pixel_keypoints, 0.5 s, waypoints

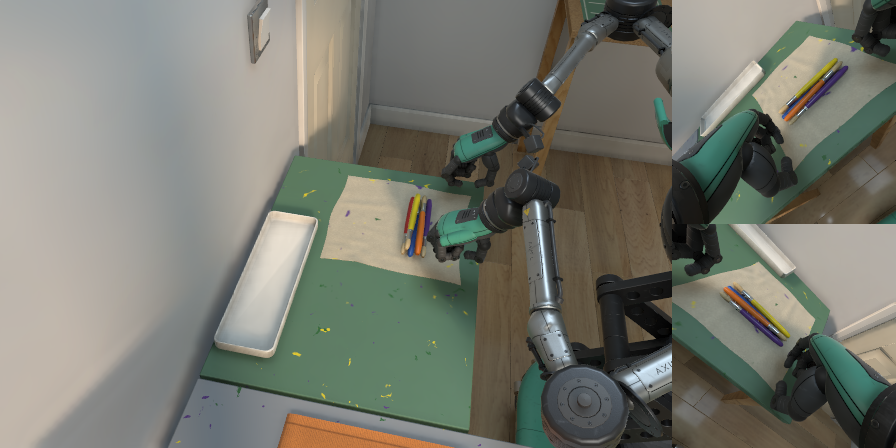R 266 -74 1235, 3 73 68, -100 -3 7, 11, tips 18 28 106, 18 66 108, 7 44 74, -10 40 66, -22 39 59. L 214 61 1087, 6 73 68, 92 22 -32, 11, tips 18 -28 106, 18 -65 107, 6 -43 74, -10 -39 65, -22 -39 60. Base. Camera 834, 2 -72 -69

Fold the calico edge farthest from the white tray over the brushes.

R635398528632467527619466526t500500500i500500500m500500499r500500500l500500500 L626509528626584527607576527t500500500m500500500r500499501l500500500 B500500500
